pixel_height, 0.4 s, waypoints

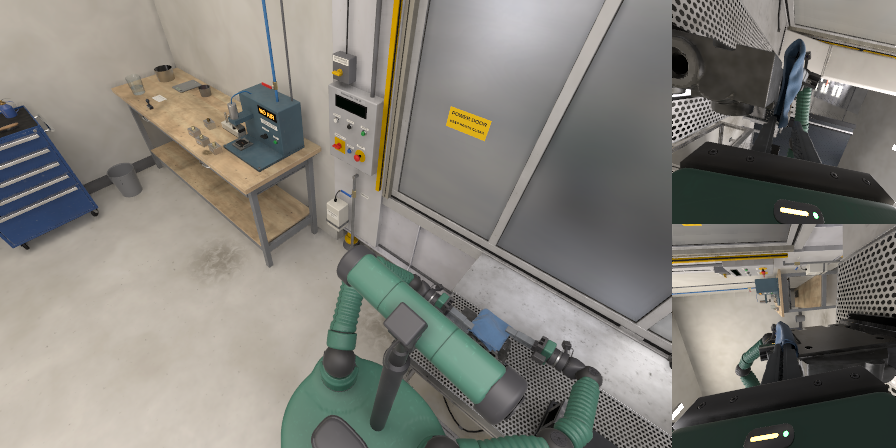R 639 1191 584, -72 12 69, 18 98 2, 3. L 489 1190 598, 72 12 -69, 9 -99 -9, 28. Base. Camera 1442, -1 72 69, 100 1 0

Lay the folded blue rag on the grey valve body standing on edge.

R508330251500500500498 L467327251500500500472 B500500500
